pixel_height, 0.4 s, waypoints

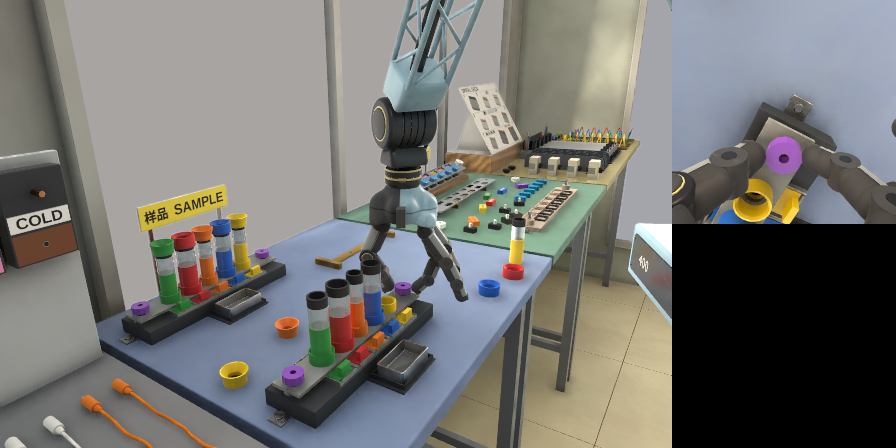R 104 360 768, 0 100 0, 98 0 -19, 29, tips 0 -27 175, 30 94 177, 0 25 178, -30 99 175. Base. Camera 426, -1 31 95, 100 4 0

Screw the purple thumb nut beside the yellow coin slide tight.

R402278069500417500506t500497499i500515492m500503499r500513492 B500500500
